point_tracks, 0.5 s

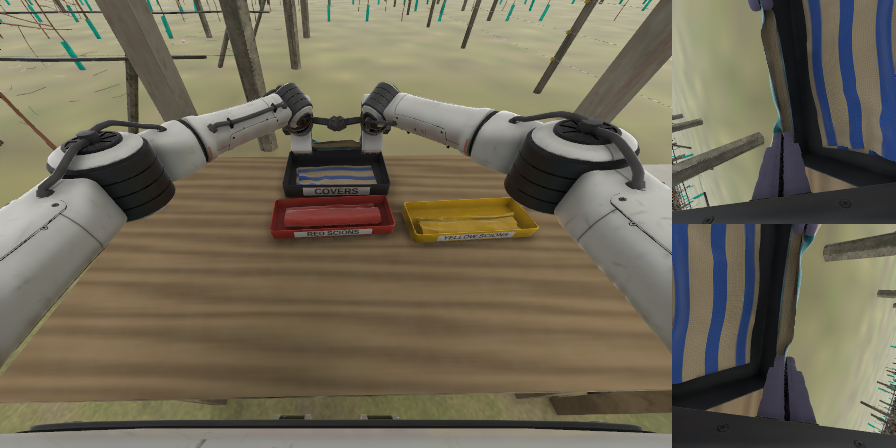R 87 -258 696, -1 -10 99, -1 -99 -10, 2. L -86 -255 696, -1 -9 100, 1 100 9, 2. Base. Head 0 49. Camera 467, 0 -66 -75
0: (369.2, 127.5, 0.577)
1: (362.9, 143.6, 0.697)
2: (362.9, 136.3, 0.695)
10: (301.8, 128.3, 0.576)
11: (307.4, 144.6, 0.697)
12: (307.2, 137.3, 0.695)
base: (0.000, 0.000, 0.000)
head: (0.000, 0.851)

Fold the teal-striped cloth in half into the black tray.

0: (369.7, 133.0, 0.565)
1: (363.5, 155.5, 0.684)
2: (363.4, 149.1, 0.685)
10: (301.3, 134.6, 0.564)
11: (306.9, 157.1, 0.683)
12: (306.9, 149.8, 0.685)
head: (0.002, 0.851)
